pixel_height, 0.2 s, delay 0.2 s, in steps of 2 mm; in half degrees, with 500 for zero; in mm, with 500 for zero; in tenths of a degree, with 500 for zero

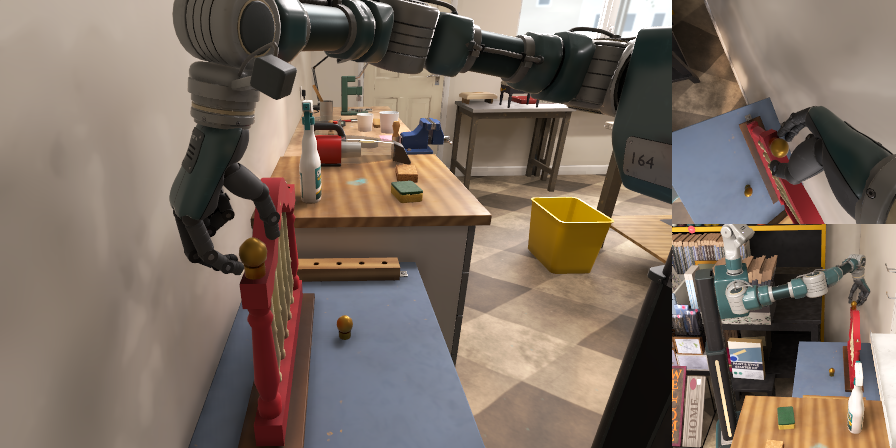R -98 203 397, 35 88 31, -76 46 -46, 39, tips 15 20 124, 24 74 125, 6 74 125, -10 40 66, -22 39 59. Base. Camera 1295, -1 41 91, 100 1 0

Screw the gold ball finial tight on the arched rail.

R252245546502391500500t500500500i500501500m500500500r500500500l500500500 B500500500
